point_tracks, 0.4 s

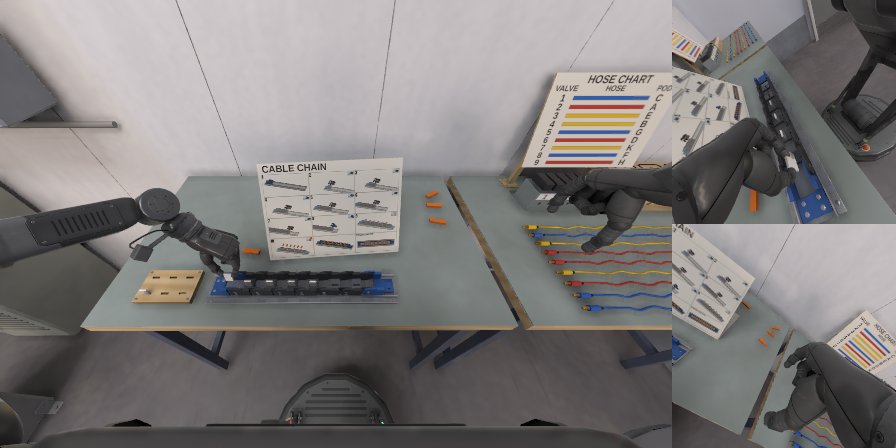R 403 1 387, 0 67 74, 0 -74 67, 50, tips 15 3 124, 15 91 125, 7 44 74, -10 40 66, -22 39 59. L -281 127 588, -8 75 65, -100 -4 -8, 7, tips 15 -30 124, 16 -60 125, 7 -45 63, -10 -43 56, -22 -42 51. Base. Head 0 48. Camera 625, 0 -67 -74
0: (640.7, 162.5, 0.298)
1: (585.5, 239.5, 0.364)
2: (557.1, 209.1, 0.410)
3: (0.015, 0.003, 0.124)
4: (0.015, 0.091, 0.125)
5: (0.007, 0.044, 0.074)
6: (-0.010, 0.040, 0.066)
7: (-0.022, 0.039, 0.059)
10: (214.6, 239.2, 0.510)
11: (221.5, 271.6, 0.587)
12: (232.3, 271.9, 0.589)
13: (0.015, -0.030, 0.124)
14: (0.016, -0.060, 0.125)
15: (0.007, -0.045, 0.063)
16: (-0.010, -0.043, 0.056)
17: (-0.022, -0.042, 0.051)
base: (0.000, 0.000, 0.000)
head: (-0.001, 0.837)

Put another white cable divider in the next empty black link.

0: (640.6, 162.5, 0.299)
1: (585.5, 239.5, 0.364)
2: (557.1, 209.1, 0.411)
6: (-0.010, 0.039, 0.065)
7: (-0.021, 0.039, 0.060)
10: (268.5, 231.6, 0.516)
11: (266.5, 267.4, 0.586)
12: (274.4, 267.8, 0.588)
13: (0.016, -0.044, 0.120)
14: (0.018, -0.048, 0.121)
15: (0.007, -0.045, 0.062)
head: (0.001, 0.837)
